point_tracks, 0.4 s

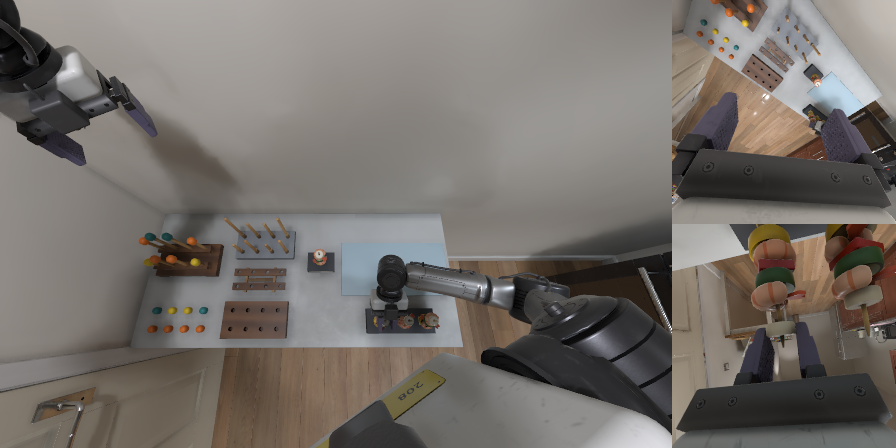R 145 286 701, 0 92 39, 100 0 0, 27. L -333 -130 360, 0 36 93, 86 -47 18, 94. Base. Head -30 69. Camera 925, 0 -36 -93
0: (388.6, 288.2, 0.655)
1: (377.0, 322.4, 0.702)
2: (393.4, 322.3, 0.701)
10: (8.2, 53.2, 0.248)
11: (148.5, 120.3, 0.370)
12: (68.8, 151.4, 0.349)
base: (0.000, 0.000, 0.000)
head: (-0.526, 1.200)

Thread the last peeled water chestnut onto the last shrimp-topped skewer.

0: (387.4, 288.5, 0.671)
1: (373.5, 321.8, 0.718)
2: (394.7, 321.8, 0.717)
10: (8.2, 53.1, 0.248)
11: (148.5, 120.2, 0.370)
12: (68.8, 151.3, 0.349)
